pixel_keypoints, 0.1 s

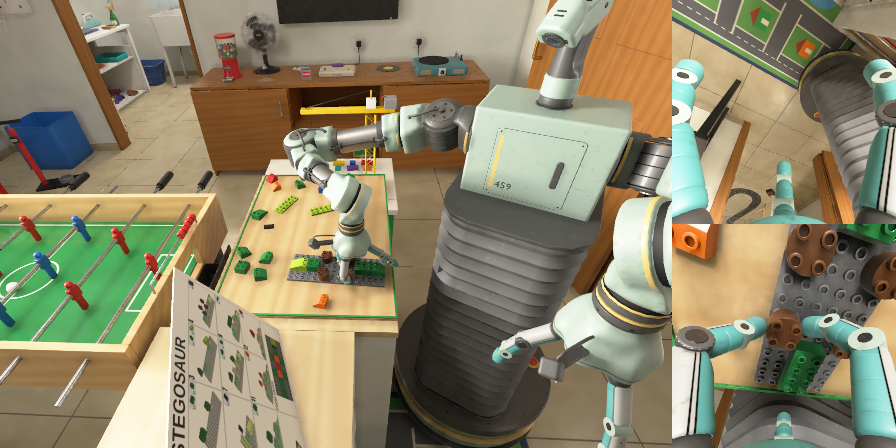R 40 126 918, 3 77 63, 38 -59 71, 94, tips 0 -26 145, 23 13 146, -98 56 127. L 291 202 444, 5 78 62, -84 -31 45, 142, tips 0 82 147, 71 -41 147, -71 -41 147. Base. Camera 708, -5 -78 -62

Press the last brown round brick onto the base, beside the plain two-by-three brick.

R514521501505599495523548507t500485499i508505498m500500500 L773654500 B500500500
